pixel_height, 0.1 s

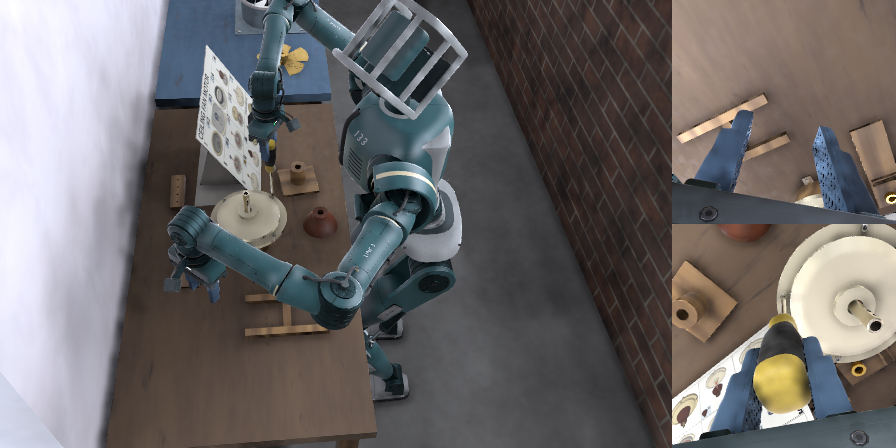R -141 1106 1170, -1 100 0, -38 -1 -93, 29. L -244 1090 732, 0 100 1, -82 -1 57, 46. Base. Camera 1371, 2 76 64, 100 -3 0

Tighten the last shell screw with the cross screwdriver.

R268151267500446500471 L203289281 B500500500
